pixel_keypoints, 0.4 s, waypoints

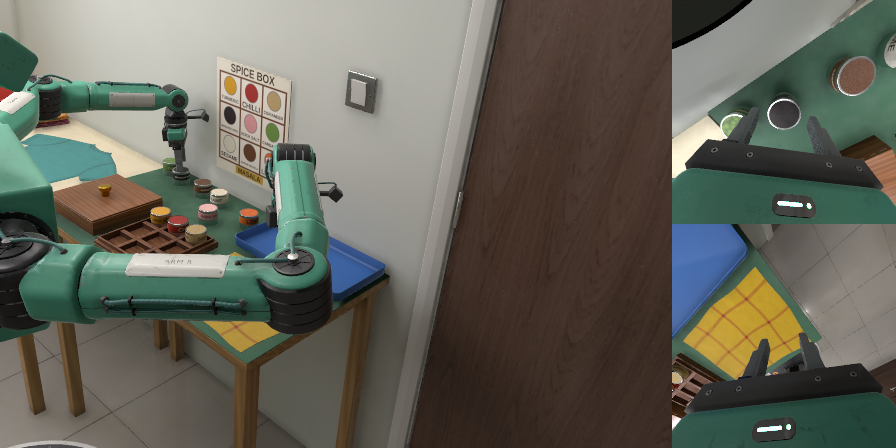R -103 66 1233, -10 89 45, 35 46 -82, 44. L -491 -194 1885, -2 88 47, 13 47 -87, 72. Camera 814, 10 -88 -46

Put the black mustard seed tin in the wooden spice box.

R453468500 L342364505
